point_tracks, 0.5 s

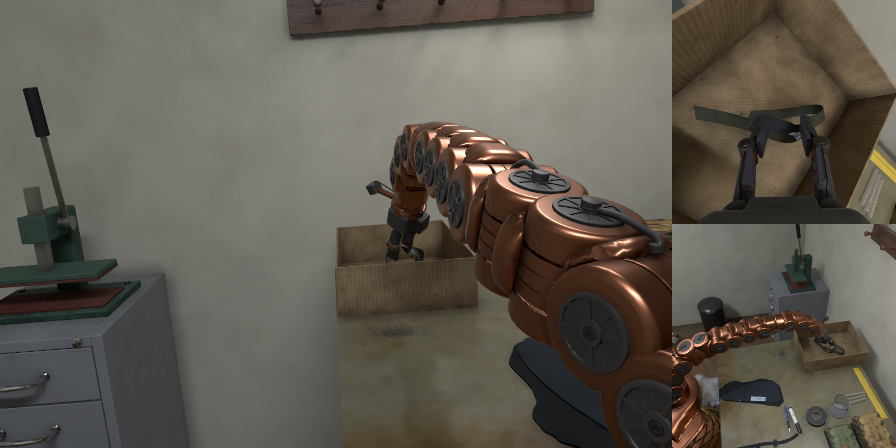R 143 51 1209, -3 67 74, 67 -54 51, 41. Camera 1134, -8 -98 -21
0: (406.4, 208.9, 1.120)
1: (391.2, 253.8, 1.194)
2: (407.7, 238.5, 1.225)

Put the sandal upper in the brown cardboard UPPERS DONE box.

0: (412.0, 162.4, 1.044)
1: (392.4, 216.4, 1.112)
2: (416.1, 195.8, 1.154)
